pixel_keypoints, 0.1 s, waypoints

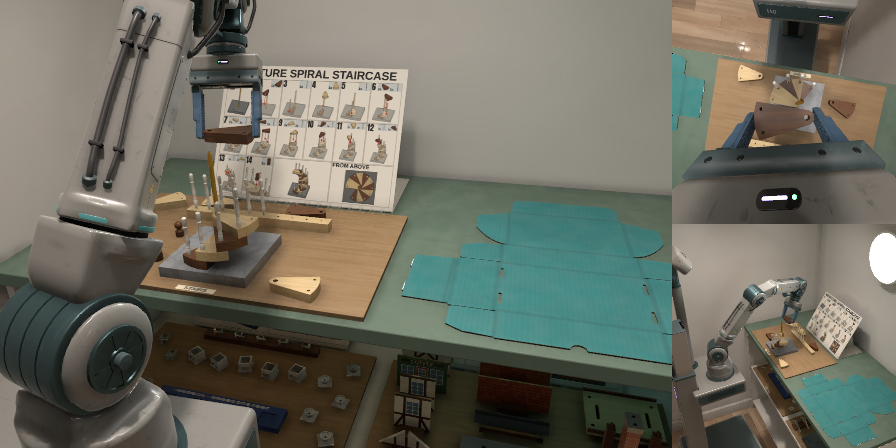R -177 -153 948, 2 100 4, -100 2 5, 81. Camera 511, -3 -90 -44

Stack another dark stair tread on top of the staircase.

R388260482418371482363372482
